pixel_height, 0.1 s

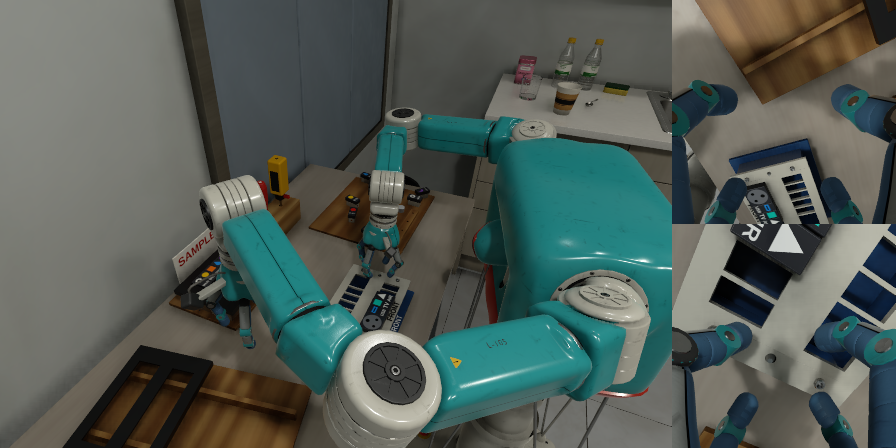R 98 670 748, -3 100 -6, -78 1 62, 53, tips 0 -34 123, 33 0 123, 0 33 123, -33 0 123. L -132 511 449, 0 100 0, -100 1 -5, 76, tips 0 45 123, 44 0 123, 0 -45 123, -44 0 123. Base. Camera 757, 0 59 81, 100 0 0

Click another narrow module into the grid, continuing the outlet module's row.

R372252085500521498501t500500500i501500500m500501500r499500500 L253318246500500500501t500499500i500500500m500500500r500500500 B500500500
